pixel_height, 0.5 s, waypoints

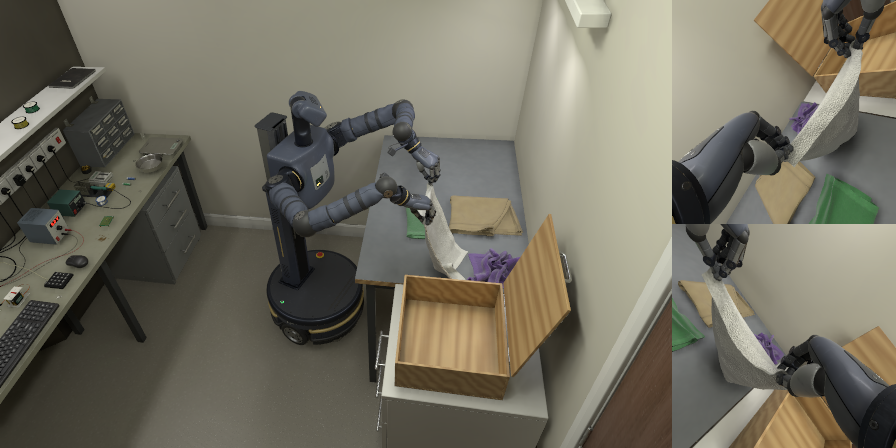R 231 1196 1339, 17 98 -4, 96 -16 23, 0, tips 14 47 123, 20 62 125, 3 61 125, -13 56 122, -28 58 109. L 287 1195 1560, 17 98 -4, -75 16 65, 0, tips 16 -52 119, 22 -55 126, 4 -54 126, -13 -47 122, -27 -49 110. Base. Camera 1517, -4 67 74, 100 7 0

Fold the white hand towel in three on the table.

R421195401500514498499t505534479i500480492m501489495l500500500 L432157403499507497500t503478487i498522490m501513493r500500500l500500500 B500500500
